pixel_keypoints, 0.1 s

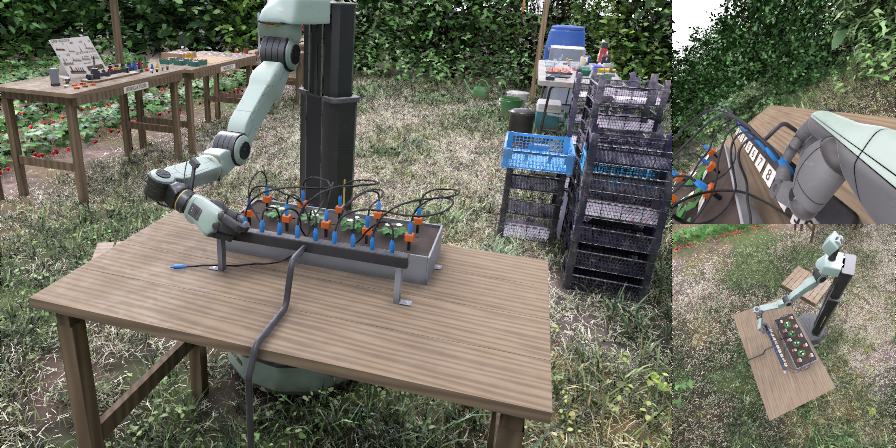R -233 6 1561, 83 32 46, 31 42 -85, 0, tips 24 43 127, 25 66 130, 8 54 76, -14 51 68. Base. Camera 1507, 3 -93 -38

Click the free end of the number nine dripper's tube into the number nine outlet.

R370482501411499503414507499t502523488i505477483m500500500r500500500
